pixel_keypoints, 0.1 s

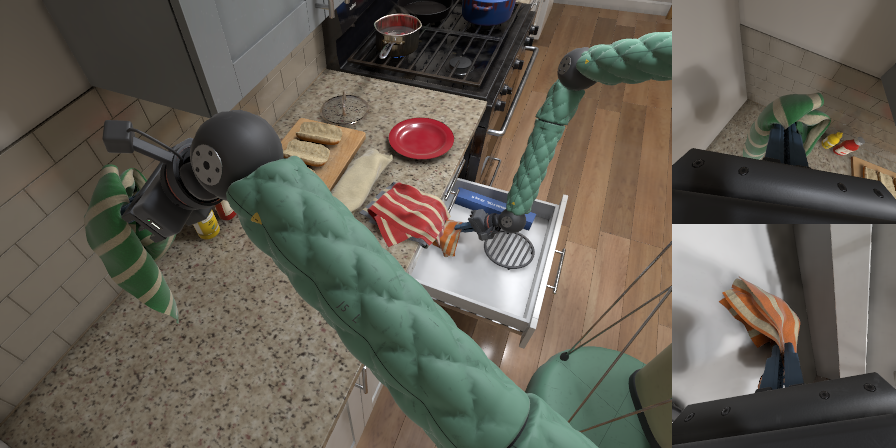R 462 17 1632, -66 14 74, -59 -70 -40, 4. L -257 -18 545, -78 23 59, 23 -76 61, 4. Base. Camera 1366, -8 -64 -76

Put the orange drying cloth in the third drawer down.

R650499501623507499621504502 L350437500300469497292486502 B500500500
